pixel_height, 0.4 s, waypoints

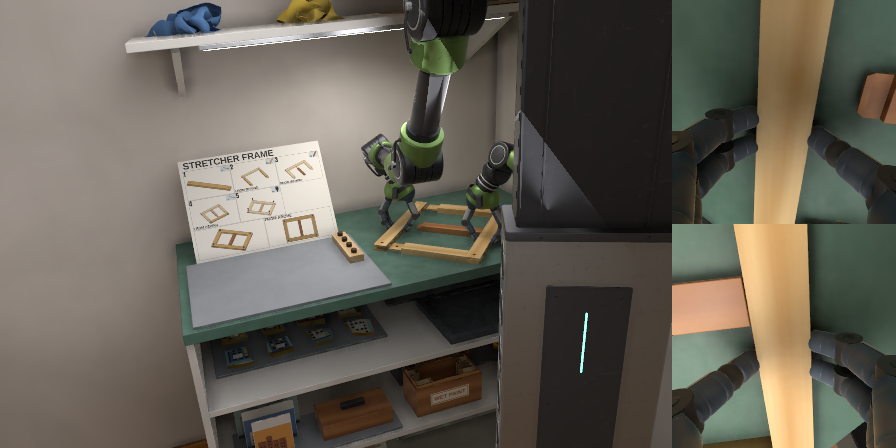R 358 643 1401, 6 100 -3, 88 -7 -46, 32, tips 0 -25 145, 12 25 146, -12 25 146. L 132 643 1527, -7 100 4, 89 8 -46, 32, tips 0 24 144, 12 -25 146, -12 -25 146. Base. Camera 662, -3 38 93, 100 9 0

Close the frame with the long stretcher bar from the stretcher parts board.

R484236018500500499485t500520493i500481494m500483494 L407226019501500501485t500479492i500517495m500518495 B500500500
